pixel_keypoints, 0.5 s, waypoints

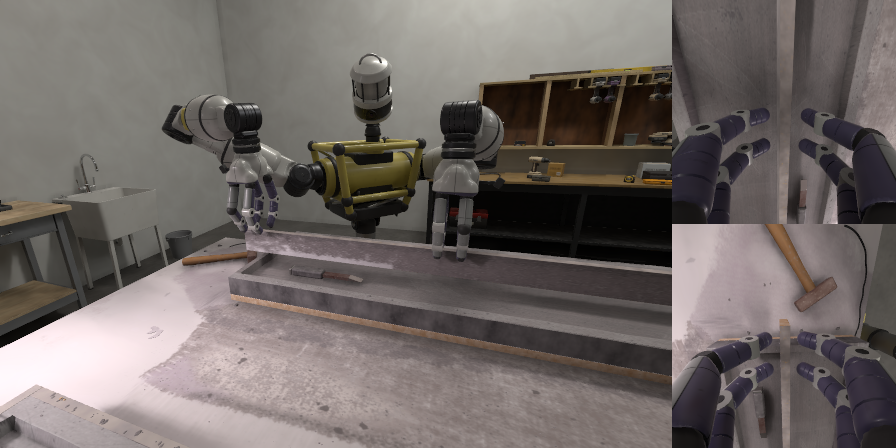R -265 -1 1085, 3 94 35, 36 -33 87, 41, tips 29 -31 235, 29 35 235, -29 35 235, -29 -32 234. L 309 65 881, -2 98 19, -36 17 -92, 51, tips 29 40 233, 29 -36 233, -29 -37 234, -29 39 234. Camera 488, -3 -95 -30

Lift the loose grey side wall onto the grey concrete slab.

R418410508409466459426465498t500479500i500518500m500518500r500479500 L614431550612492498612497528t500512500i500484501m500484500r500514500
